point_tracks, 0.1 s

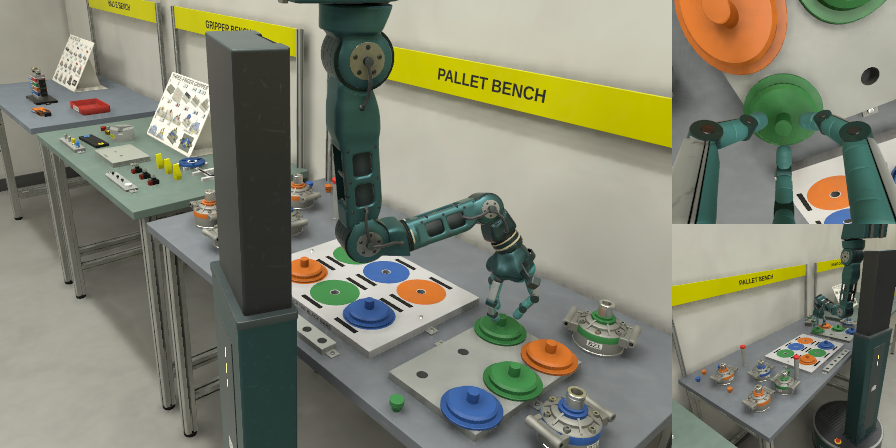R 365 189 1327, -3 91 41, -96 -14 24, 40, tips 0 -29 152, 24 14 153, -25 14 152. Base. Camera 764, 2 -91 -41
0: (510.2, 260.7, 1.277)
1: (516.5, 311.8, 1.319)
2: (488.0, 307.1, 1.334)
3: (0.000, -0.029, 0.152)
4: (0.024, 0.014, 0.153)
5: (-0.025, 0.014, 0.152)
base: (0.000, 0.000, 0.000)

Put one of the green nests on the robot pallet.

0: (508.9, 266.0, 1.283)
1: (513.2, 316.3, 1.326)
2: (489.0, 312.2, 1.339)
3: (0.000, -0.025, 0.152)
4: (0.019, 0.011, 0.153)
5: (-0.021, 0.012, 0.152)
